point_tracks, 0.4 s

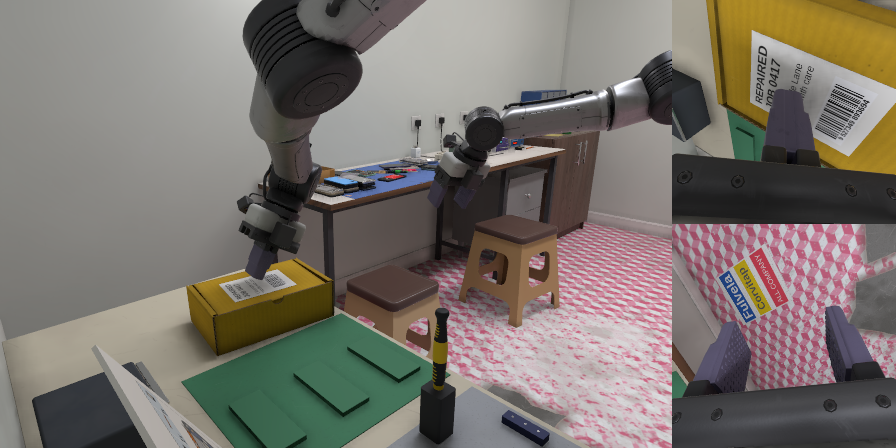R 249 -55 1008, -27 79 55, 90 1 43, 64. L -138 79 783, -39 92 0, 73 31 60, 0. Base. Camera 403, -2 -95 -30
0: (470.8, 150.6, 0.943)
1: (431.9, 197.4, 0.991)
2: (462.2, 198.8, 1.026)
10: (282.3, 204.6, 0.783)
11: (259.8, 270.1, 0.789)
12: (250.1, 267.1, 0.777)
base: (0.000, 0.000, 0.000)

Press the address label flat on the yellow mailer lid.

0: (470.8, 150.6, 0.943)
1: (431.9, 197.3, 0.991)
2: (462.2, 198.7, 1.026)
10: (264.3, 219.3, 0.770)
11: (241.6, 285.8, 0.776)
12: (231.1, 283.0, 0.764)
